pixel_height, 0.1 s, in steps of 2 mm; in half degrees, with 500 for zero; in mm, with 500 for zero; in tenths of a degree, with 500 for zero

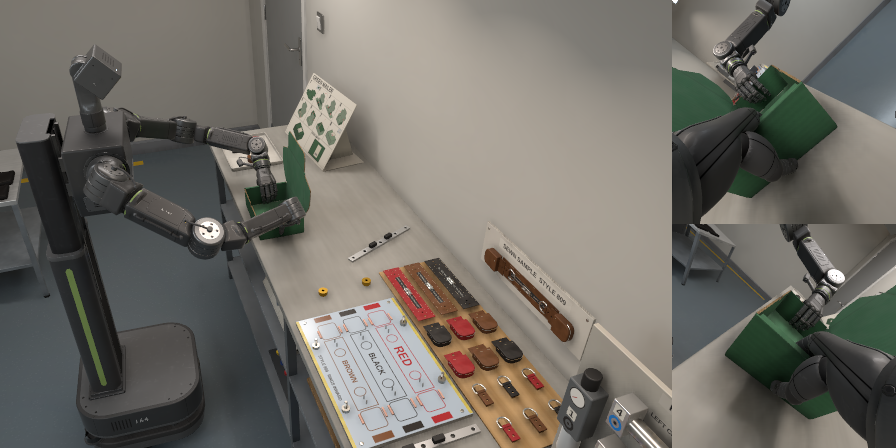R -183 1099 1623, -7 98 19, -31 -20 93, 8, tips 13 29 104, 22 49 105, 3 50 104, -10 50 101, -23 52 92. L -259 1112 1839, 6 98 -19, -30 20 93, 11, tips 12 -27 104, 18 -50 105, 4 -52 105, -11 -47 102, -24 -49 92. Base. Camera 1947, 0 55 83, 100 -1 0

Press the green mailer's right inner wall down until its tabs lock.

R279232418501500500498t500501499i499498500m500500500r500500500l500500500 L264200415499499501489t501493498i500501499m500502499r500501500l500500500 B500500500
